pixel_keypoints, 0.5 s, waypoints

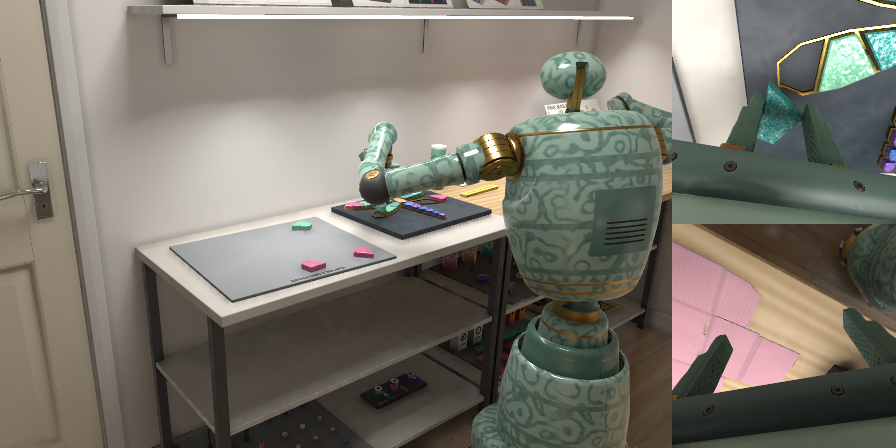R 939 -191 2067, -1 95 33, -22 32 -92, 110. L 141 -72 1935, -1 95 32, 90 -13 41, 38. Base. Camera 638, 0 -95 -32

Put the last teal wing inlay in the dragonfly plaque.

R778363500769409500776422500 L563402539570455530555453547 B500500500
